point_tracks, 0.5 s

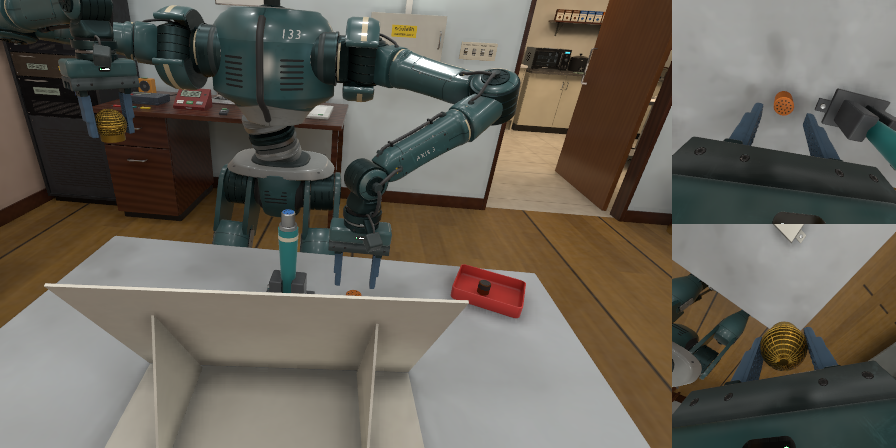R -423 -180 741, -5 90 44, -68 29 -68, 53. L 38 109 771, -7 89 45, -100 -9 3, 56. Base. Camera 506, 5 -89 -45
0: (96.7, 58.7, 0.689)
1: (130.5, 125.0, 0.766)
2: (89.1, 130.1, 0.716)
10: (360.1, 224.2, 0.717)
11: (334.8, 276.8, 0.772)
12: (373.7, 280.5, 0.770)
base: (0.000, 0.000, 0.000)

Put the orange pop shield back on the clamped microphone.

0: (96.5, 58.7, 0.688)
1: (127.9, 125.4, 0.763)
2: (91.9, 129.8, 0.720)
10: (359.5, 229.2, 0.721)
11: (334.3, 281.2, 0.776)
12: (373.0, 284.9, 0.774)
